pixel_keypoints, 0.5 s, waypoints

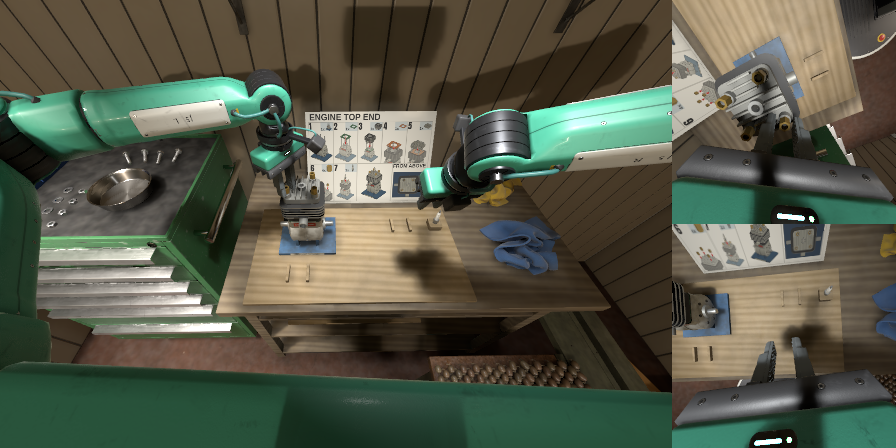R 199 -45 524, -5 27 96, 99 -9 7, 23. L -118 -86 585, -1 64 77, -57 63 -52, 23. Base. Head 2 50. Camera 640, 0 -64 -77

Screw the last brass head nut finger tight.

R621430498582468499601466499 L441378500454453500447437501 B499500500
